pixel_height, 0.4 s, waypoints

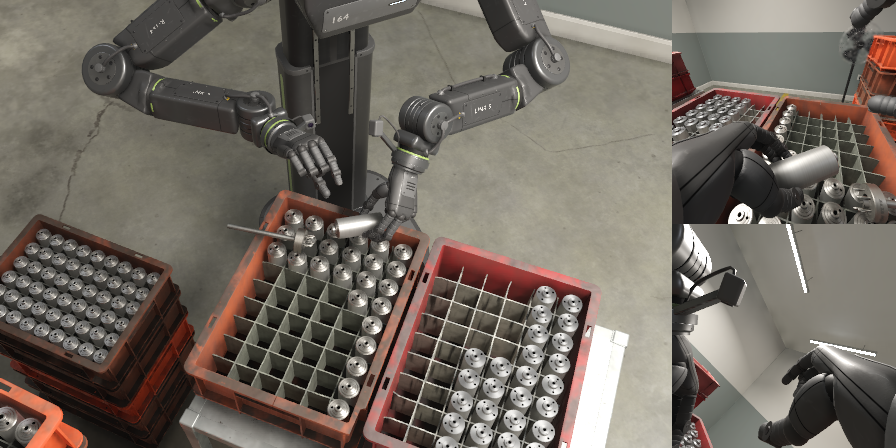R -11 885 702, 49 44 -75, 32 -89 -32, 32, tips 12 9 105, 12 70 105, 5 37 62, -8 34 56, -18 33 50. L 51 1000 709, -61 78 -10, -23 -6 97, 29, tips 13 -20 104, 20 -61 105, 6 -61 105, -8 -34 48, -18 -34 44. Camera 1192, 0 82 58, 100 0 0

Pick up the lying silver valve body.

R330184307500500500499t500500500i500500500m500500500r500500500l501499500 L373222255487519526485t502479494i499513497m499512496r499499499l500500500
